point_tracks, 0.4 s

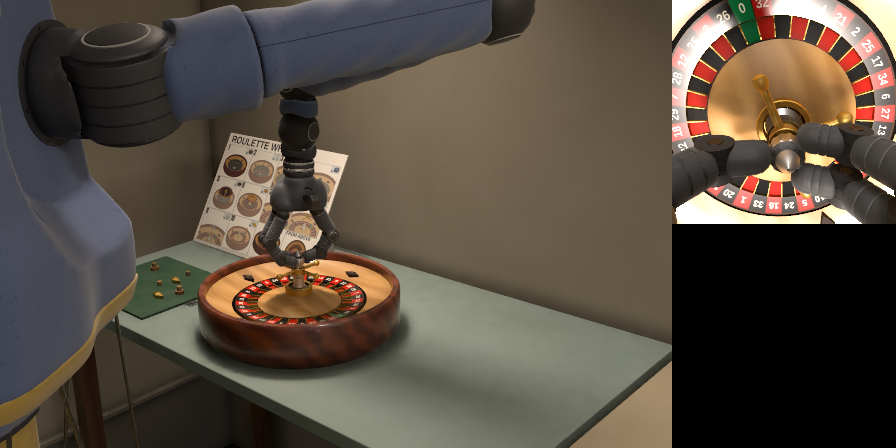R -73 75 1661, -1 96 29, -93 9 -35, 14, tips 0 -20 158, 15 18 160, -15 16 160. Base. Camera 716, -3 -95 -31
0: (297.8, 202.3, 1.626)
1: (306.0, 260.3, 1.667)
2: (289.5, 262.2, 1.655)
3: (0.000, -0.020, 0.158)
4: (0.015, 0.018, 0.160)
5: (-0.015, 0.016, 0.160)
base: (0.000, 0.000, 0.000)

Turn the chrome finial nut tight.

0: (297.5, 203.4, 1.621)
1: (302.6, 262.6, 1.656)
2: (293.3, 261.0, 1.663)
3: (0.000, -0.008, 0.152)
4: (0.015, 0.008, 0.156)
5: (-0.015, 0.007, 0.155)
